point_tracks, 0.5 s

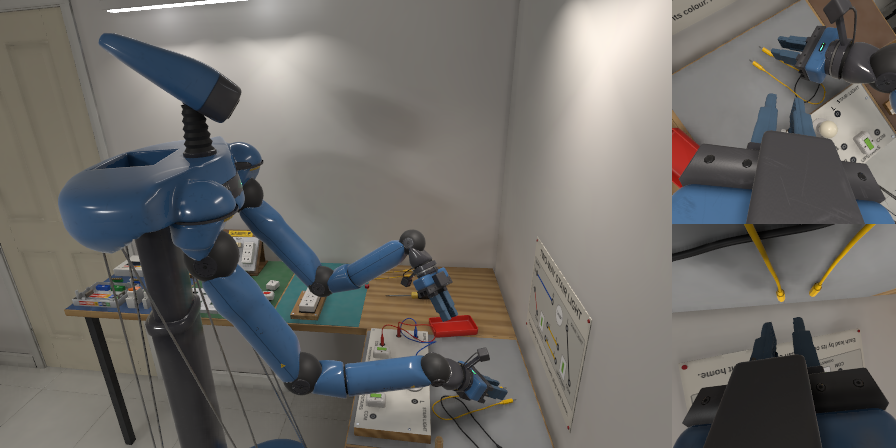R 424 436 1103, 83 38 40, -28 -33 90, 23. L 312 251 1160, 42 89 -21, -81 26 -53, 19. Base. Camera 888, -6 -93 -36
0: (463.7, 378.1, 1.055)
1: (501.4, 394.2, 1.084)
2: (491.1, 383.0, 1.122)
10: (427.8, 274.1, 1.185)
11: (443.1, 316.2, 1.150)
12: (452.5, 311.0, 1.171)
base: (0.000, 0.000, 0.000)

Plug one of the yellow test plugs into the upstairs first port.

0: (471.9, 386.4, 1.070)
1: (508.4, 400.8, 1.102)
2: (497.6, 389.6, 1.140)
10: (427.9, 274.1, 1.185)
11: (436.6, 319.9, 1.135)
12: (458.9, 307.5, 1.185)
